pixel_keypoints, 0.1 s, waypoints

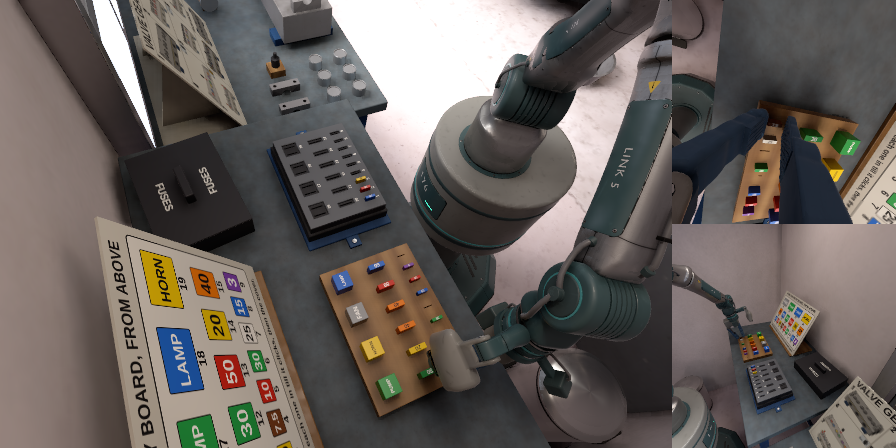R 189 214 607, -31 54 78, -87 17 -46, 21. Camera 1524, 7 -48 -88

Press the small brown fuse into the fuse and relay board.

R669671510629701508609714509
